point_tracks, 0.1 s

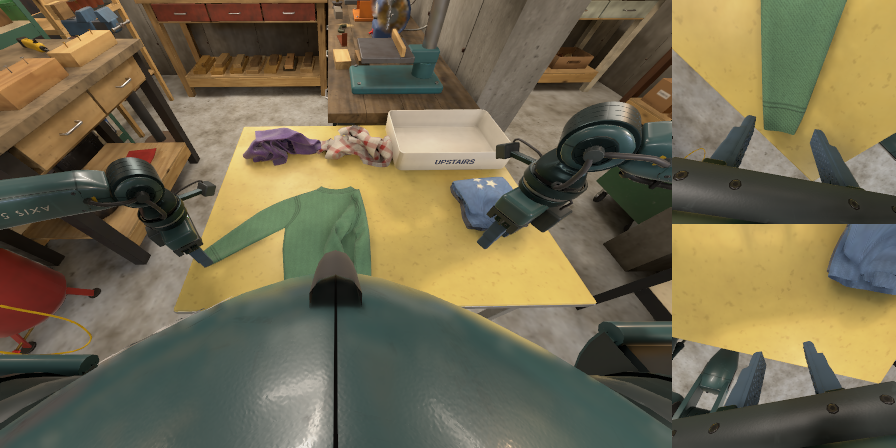R 302 22 433, 0 59 81, 88 -39 28, 45. L -310 59 522, 0 59 81, 61 64 -47, 65. Base. Head 0 54. Camera 1324, 0 -58 -81
0: (540.4, 190.2, 0.336)
1: (482.5, 241.6, 0.424)
2: (505.7, 227.8, 0.443)
10: (168.8, 216.8, 0.425)
11: (206.0, 262.2, 0.503)
12: (193.7, 236.5, 0.542)
base: (0.000, 0.000, 0.000)
head: (-0.001, 0.948)

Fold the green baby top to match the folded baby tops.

0: (540.1, 190.2, 0.336)
1: (482.3, 241.7, 0.424)
2: (505.5, 227.8, 0.443)
10: (172.9, 221.5, 0.438)
11: (208.8, 265.1, 0.515)
12: (196.2, 239.9, 0.554)
head: (-0.001, 0.947)
